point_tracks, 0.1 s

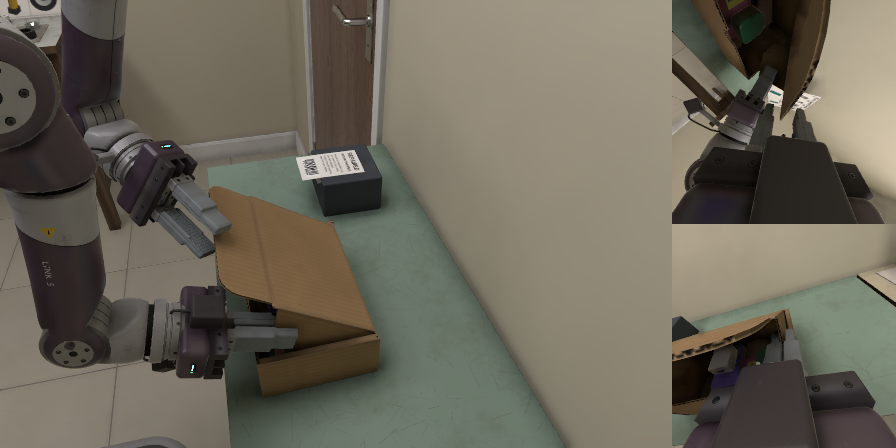R -61 130 610, 93 9 35, 20 68 -70, 7. L -151 14 606, 72 66 -19, 54 -72 -43, 30. Base. Camera 596, -1 -76 -64
0: (180.1, 329.6, 0.568)
1: (282.6, 322.4, 0.619)
2: (285.4, 340.8, 0.600)
10: (143.0, 169.7, 0.628)
11: (217.9, 219.4, 0.595)
12: (199.8, 248.8, 0.616)
base: (0.000, 0.000, 0.000)

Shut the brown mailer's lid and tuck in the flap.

0: (180.5, 329.9, 0.568)
1: (283.3, 324.9, 0.617)
2: (285.4, 338.8, 0.603)
10: (147.8, 176.4, 0.621)
11: (227.7, 225.8, 0.595)
12: (208.9, 255.0, 0.616)
